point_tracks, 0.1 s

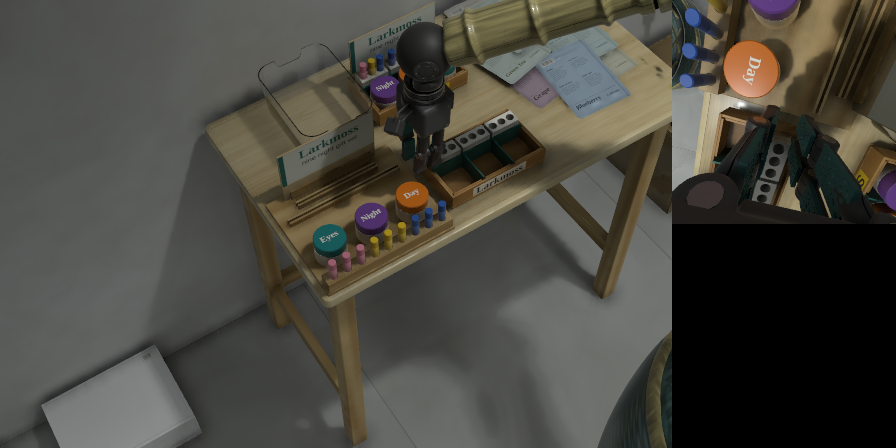R 143 -119 1605, 5 59 81, -51 -68 53, 22. Camera 1324, -6 -58 -81
0: (422.3, 102.5, 1.508)
1: (427.6, 160.2, 1.593)
2: (413.5, 144.0, 1.616)

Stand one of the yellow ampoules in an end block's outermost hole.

0: (425.4, 104.2, 1.486)
1: (423.9, 165.6, 1.567)
2: (409.9, 149.3, 1.589)
